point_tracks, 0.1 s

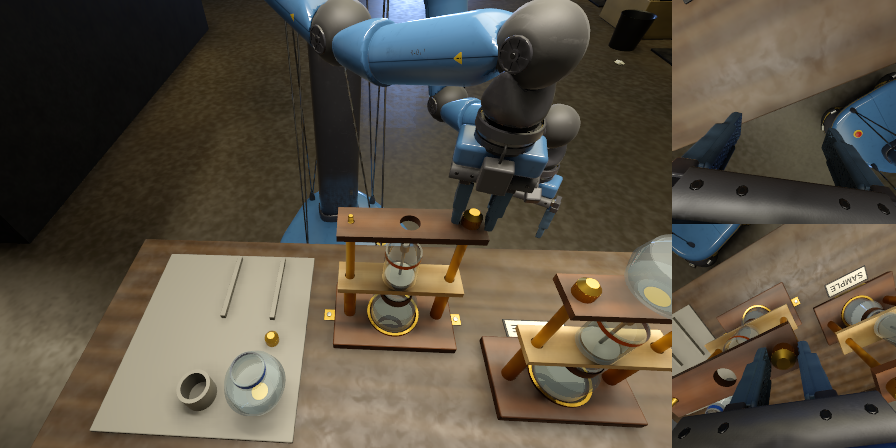R 191 -12 485, 2 68 73, 94 23 -24, 33. L 393 -7 768, 4 74 67, -80 -38 46, 94. Base. Camera 648, -2 -68 -74
0: (501.3, 140.2, 0.397)
1: (453.3, 209.8, 0.491)
2: (493.3, 218.3, 0.479)
10: (533.2, 174.2, 0.687)
11: (488.3, 210.3, 0.794)
12: (542.2, 230.0, 0.741)
base: (0.000, 0.000, 0.000)

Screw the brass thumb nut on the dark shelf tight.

0: (501.3, 140.4, 0.397)
1: (454.6, 216.5, 0.483)
2: (491.4, 211.9, 0.487)
10: (533.1, 174.1, 0.687)
11: (488.2, 210.3, 0.794)
12: (542.2, 230.0, 0.741)
